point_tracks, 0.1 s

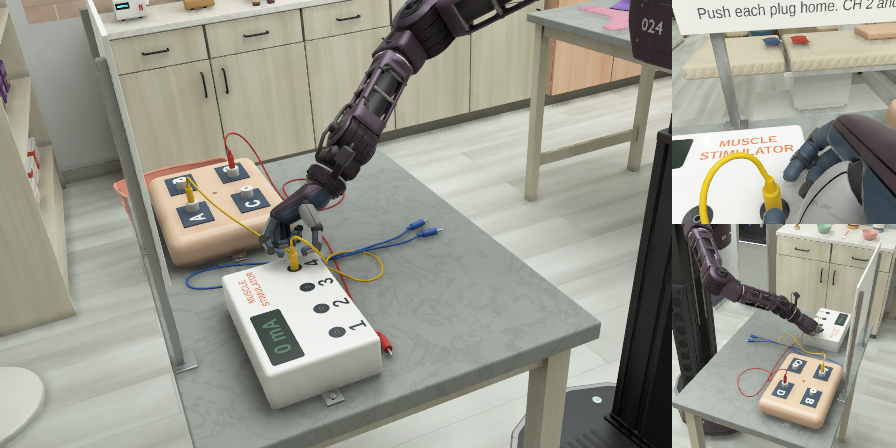R -63 51 956, 6 97 -22, -99 7 8, 14, tips 15 21 90, 15 58 91, 5 37 61, -8 34 53, -18 33 48. Base. Camera 582, -9 -87 -49
0: (288.9, 179.4, 0.983)
1: (303.3, 256.7, 0.955)
2: (280.8, 258.3, 0.958)
3: (0.015, 0.021, 0.090)
4: (0.015, 0.058, 0.091)
5: (0.005, 0.037, 0.061)
6: (-0.008, 0.034, 0.053)
7: (-0.018, 0.033, 0.048)
base: (0.000, 0.000, 0.000)

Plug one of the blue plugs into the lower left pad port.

0: (288.9, 164.5, 0.996)
1: (303.4, 240.3, 0.968)
2: (281.0, 241.9, 0.970)
4: (0.015, 0.057, 0.091)
5: (0.005, 0.037, 0.062)
6: (-0.008, 0.034, 0.054)
7: (-0.017, 0.033, 0.048)
